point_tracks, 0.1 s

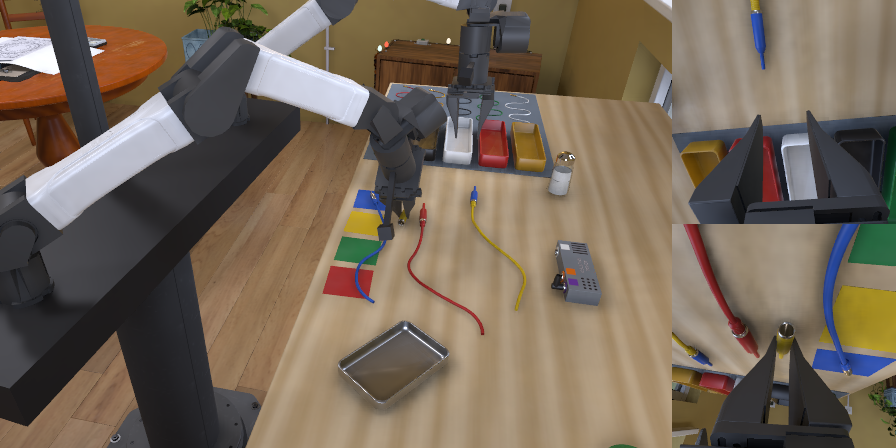R 123 -20 992, 28 38 88, -94 -10 33, 12. L 256 -179 1064, 3 89 46, -97 -9 23, 38. Camera 541, 1 -84 -55
0: (390.3, 182.8, 0.886)
1: (411.2, 212.9, 0.986)
2: (394.0, 211.3, 0.997)
10: (471.5, 68.8, 1.009)
11: (451.2, 130.7, 1.071)
12: (481.6, 132.2, 1.057)

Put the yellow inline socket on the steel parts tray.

0: (391.3, 182.9, 0.887)
1: (410.0, 212.0, 0.989)
2: (398.3, 211.0, 0.997)
10: (470.5, 69.0, 1.009)
11: (449.8, 130.8, 1.071)
12: (480.2, 132.5, 1.057)
